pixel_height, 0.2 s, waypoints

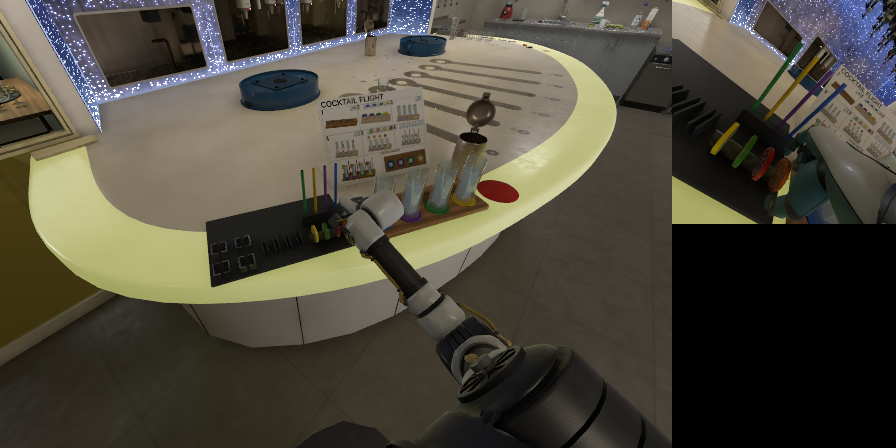R 32 547 609, -9 97 24, -36 -25 90, 41, tips 15 9 124, 15 85 125, 6 44 74, -10 40 66, -21 39 60. Base. Head -35 41. Camera 595, 0 67 74, 100 0 0

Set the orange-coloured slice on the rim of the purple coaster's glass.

R345223048500500499487t500513500i500488500m500500500r500500500l500500500 B500500500 E501500
